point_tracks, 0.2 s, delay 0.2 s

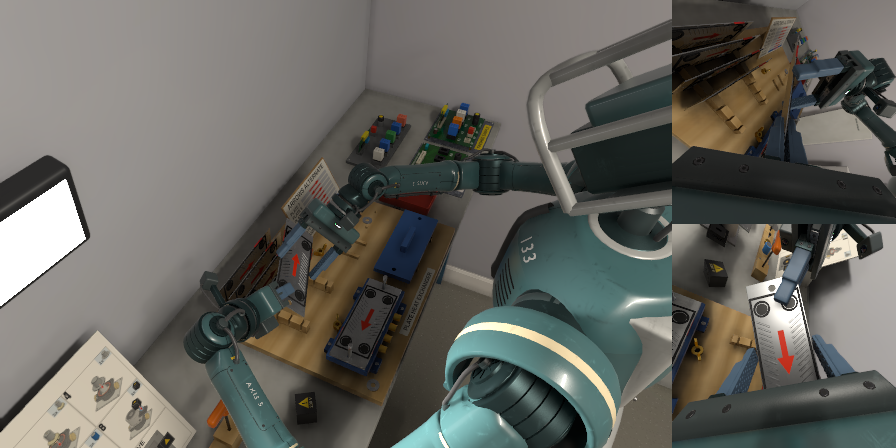R -73 75 996, -65 76 8, -69 -54 -47, 76. L -95 125 940, 46 -22 86, 71 -48 -51, 3. Base. Camera 946, 2 -71 -71
0: (337.3, 215.2, 0.986)
1: (315.3, 273.2, 1.019)
2: (279.8, 248.5, 0.974)
10: (244.5, 314.5, 0.837)
11: (288.3, 287.5, 0.934)
12: (280.1, 292.6, 0.945)
base: (0.000, 0.000, 0.000)

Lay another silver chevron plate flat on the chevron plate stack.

0: (337.4, 215.1, 0.986)
1: (313.8, 271.9, 1.017)
2: (281.9, 250.0, 0.976)
10: (242.3, 316.0, 0.831)
11: (289.2, 287.0, 0.924)
12: (275.7, 295.5, 0.944)
